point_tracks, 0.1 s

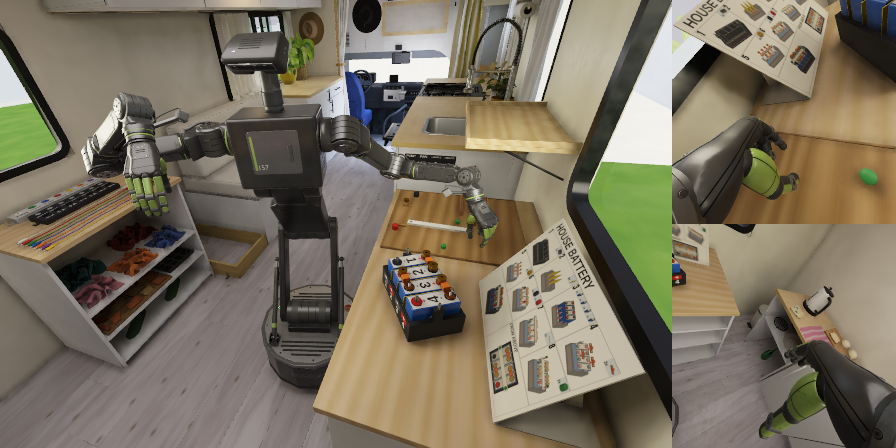R -422 -62 754, 6 83 56, 32 51 -79, 96, tips 15 -12 123, 21 106 124, 4 106 125, -13 107 122, -28 104 102. L 488 55 1058, 7 82 56, -38 -50 78, 24, tips 15 -19 124, 15 -74 125, 6 -43 74, -10 -40 66, -21 -39 60. Base. Camera 726, -7 -83 -56
0: (144.9, 151.7, 0.687)
1: (167.2, 188.2, 0.800)
2: (161.5, 209.3, 0.708)
3: (0.015, -0.012, 0.123)
4: (0.021, 0.106, 0.124)
5: (0.004, 0.106, 0.125)
6: (-0.013, 0.107, 0.122)
7: (-0.028, 0.104, 0.102)
10: (482.5, 209.5, 0.990)
11: (470.7, 235.5, 1.075)
12: (480.2, 242.3, 1.040)
13: (0.015, -0.019, 0.124)
14: (0.015, -0.074, 0.125)
15: (0.006, -0.043, 0.074)
16: (-0.010, -0.040, 0.066)
17: (-0.021, -0.039, 0.060)
base: (0.000, 0.000, 0.000)

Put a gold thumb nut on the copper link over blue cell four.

0: (144.8, 151.7, 0.687)
1: (167.2, 188.3, 0.800)
2: (161.5, 209.3, 0.708)
10: (481.2, 204.8, 1.034)
11: (470.2, 230.1, 1.119)
12: (479.3, 236.5, 1.084)
16: (-0.010, -0.040, 0.065)
